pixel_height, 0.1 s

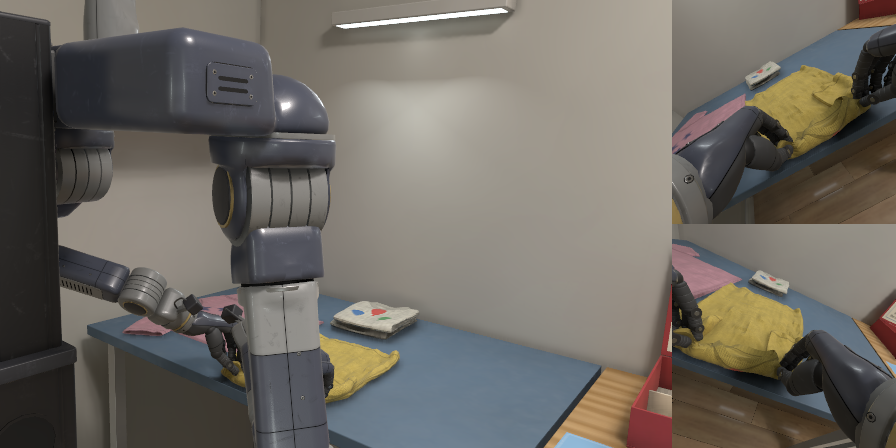R -51 454 956, -8 93 35, 64 -22 73, 0, tips 16 48 120, 16 62 126, 4 56 125, -13 52 122, -28 53 109. L -178 454 1045, 33 94 -1, -64 22 -73, 0, tips 17 -44 123, 22 -59 127, 4 -55 126, -13 -50 121, -28 -52 110. Base. Camera 484, 1 16 99, 100 -4 0

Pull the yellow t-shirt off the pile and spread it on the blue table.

R296392028498500500500t503523487i503476490m501492495r500500500l500500500 L233369029499500501500t499489496i499512496m500505497r500500500l500500500 B500500500
